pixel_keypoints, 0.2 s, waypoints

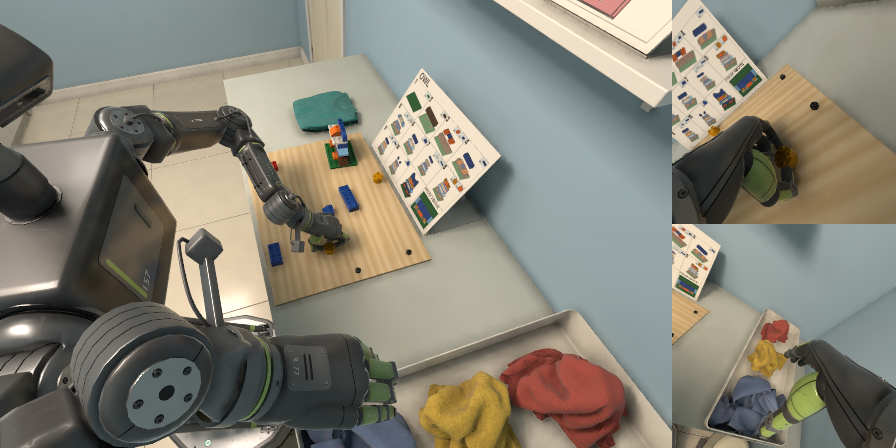R -9 174 377, 3 59 80, 99 -15 7, 96, tips 15 -12 123, 21 106 124, 4 106 125, -13 107 122, -28 104 102. L -19 68 951, 3 60 80, -97 22 -13, 15, tips 17 -25 106, 17 -67 107, 6 -44 70, -10 -40 62, -21 -39 56. Base. Camera 820, -3 -60 -80

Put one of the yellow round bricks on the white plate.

L490491488488532490495529488t501491498i502509497m500500497r500500497l500500498 B500500500
